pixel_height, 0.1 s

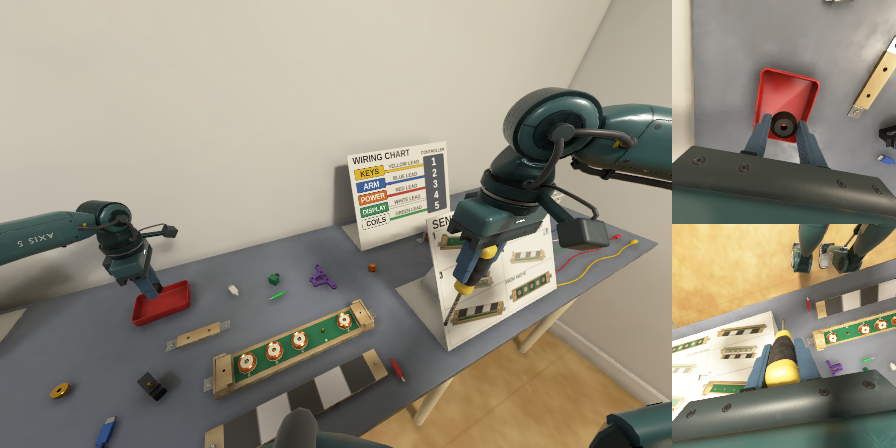R 208 253 244, -1 100 1, -93 -1 -36, 29. L -457 446 371, -1 100 -1, 48 0 -87, 35. Base. Head -8 34. Camera 518, 0 56 83, 100 0 0

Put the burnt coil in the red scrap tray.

R470269266500500500471 L154289063500500500490 B500500500 E500500
